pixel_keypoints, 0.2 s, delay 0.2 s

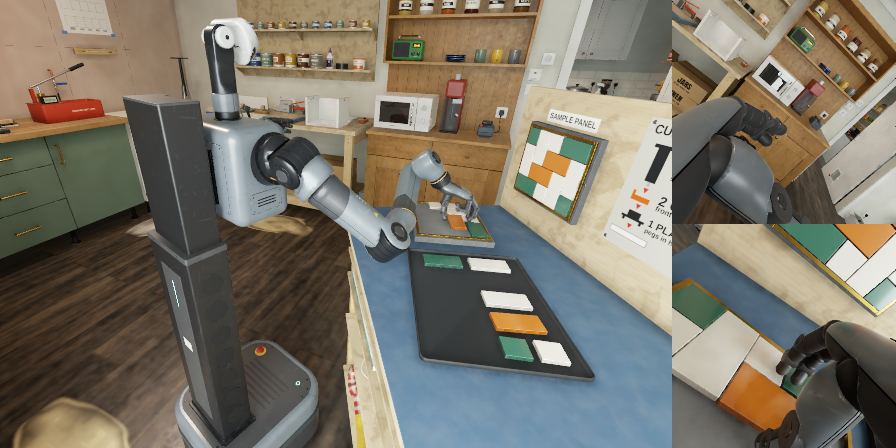R 408 -26 1113, 10 90 43, 99 -3 -16, 58, tips 16 9 124, 27 83 125, 6 84 125, -13 41 62. L -197 -399 1362, 98 14 10, 2 51 -86, 96, tips 17 13 122, 29 -106 123, 6 -107 125, -18 -107 121. Base. Camera 509, 2 -89 -45

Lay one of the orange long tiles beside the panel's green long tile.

R623437499609488499631487500t500501500i500500500m500501500r500500505 L422347500 B500500500
